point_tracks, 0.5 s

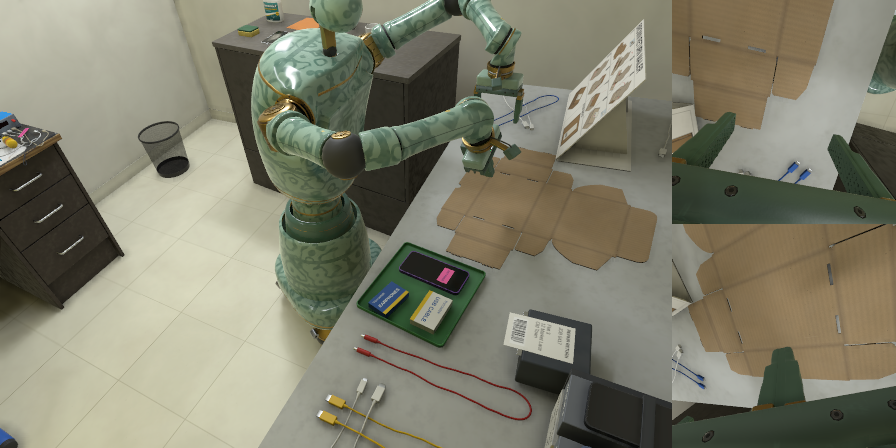R 377 -130 1119, 43 45 78, -46 85 -24, 0. L 455 -309 1288, 15 75 65, -82 -28 51, 100. Base. Camera 814, -11 -74 -66
0: (479.2, 141.5, 1.025)
1: (489.5, 167.1, 1.121)
2: (486.5, 173.8, 1.116)
10: (499.1, 73.6, 1.210)
11: (474.9, 111.0, 1.318)
12: (517.0, 117.5, 1.257)
base: (0.000, 0.000, 0.000)

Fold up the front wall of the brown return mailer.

0: (504.4, 162.5, 1.091)
1: (512.8, 184.5, 1.187)
2: (510.0, 191.0, 1.182)
10: (482.3, 118.0, 1.179)
11: (458.9, 153.0, 1.286)
12: (501.6, 161.3, 1.225)
